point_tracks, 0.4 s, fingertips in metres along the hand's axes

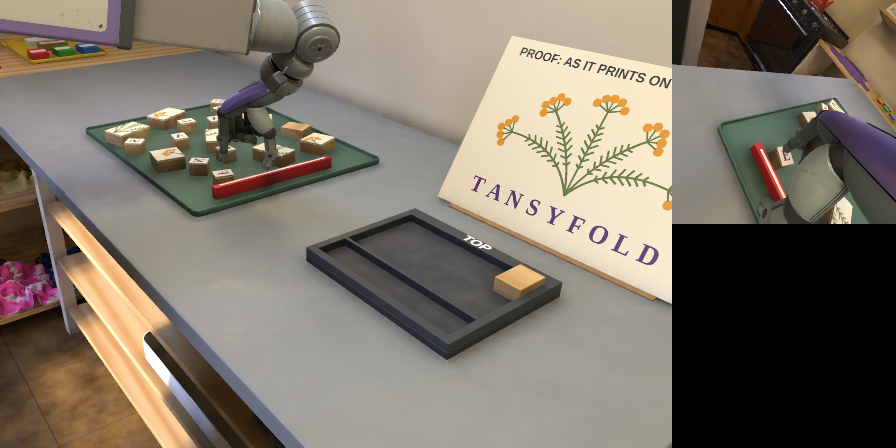R -145 -104 1010, -1 89 46, -93 -17 32, 36, tips 15 10 122, 15 86 123, 7 36 86, -8 32 78, -18 33 70. Base. Camera 443, 2 -89 -46
0: (239.0, 82.1, 0.955)
1: (259.4, 159.7, 1.001)
2: (228.1, 154.8, 1.019)
3 thumb: (0.015, 0.010, 0.122)
4 index: (0.015, 0.086, 0.123)
5 middle: (0.007, 0.036, 0.086)
6 ring: (-0.008, 0.032, 0.078)
7 little: (-0.018, 0.033, 0.070)
base: (0.000, 0.000, 0.000)

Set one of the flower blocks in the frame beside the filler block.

0: (184.9, 69.1, 1.019)
1: (208.3, 139.5, 1.079)
2: (174.3, 141.0, 1.069)
6 ring: (-0.008, 0.031, 0.077)
7 little: (-0.018, 0.033, 0.071)
